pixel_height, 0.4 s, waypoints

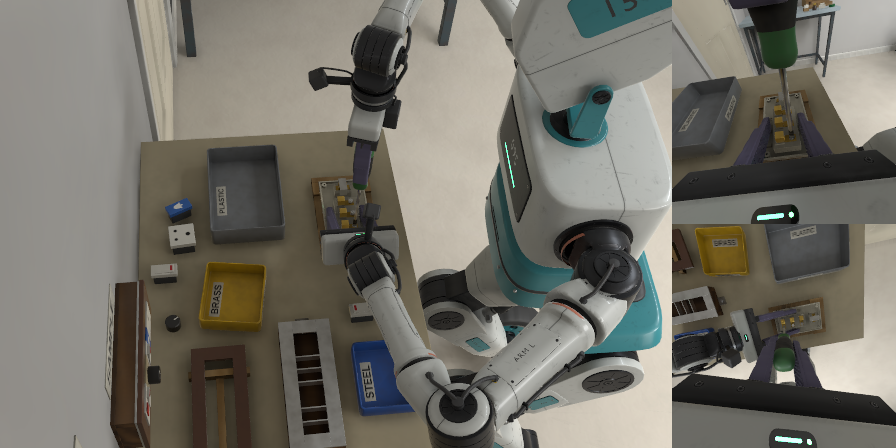R 103 1048 895, 0 100 0, 21 0 98, 29. L 86 1214 923, -11 51 85, 99 0 13, 50. Base. Camera 1243, 4 80 59, 100 -5 0

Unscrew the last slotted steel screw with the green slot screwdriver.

R360170189500483500472 L345218019496501499500 B499500500
